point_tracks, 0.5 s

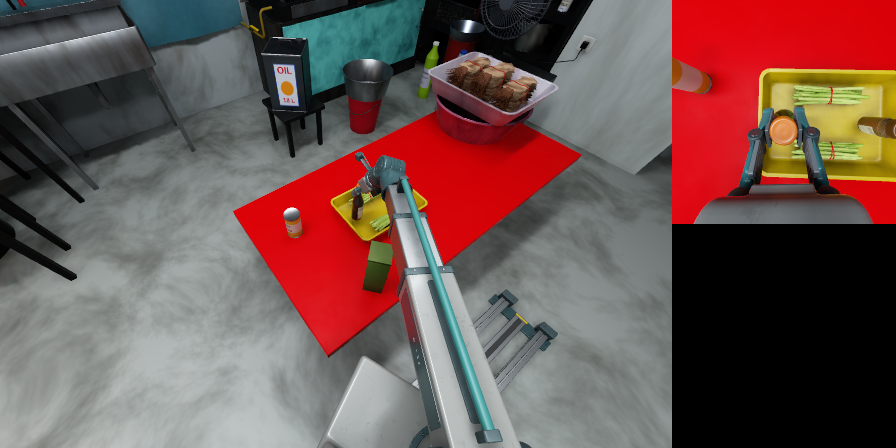R 83 -122 1015, -33 16 93, 79 -50 36, 25. Base. Camera 925, 0 -59 -81
0: (372.1, 179.8, 0.903)
1: (352.8, 192.6, 1.007)
2: (362.0, 187.1, 1.023)
base: (0.000, 0.000, 0.000)

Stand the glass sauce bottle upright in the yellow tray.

0: (371.7, 184.6, 0.921)
1: (353.6, 196.2, 1.026)
2: (361.0, 191.8, 1.039)
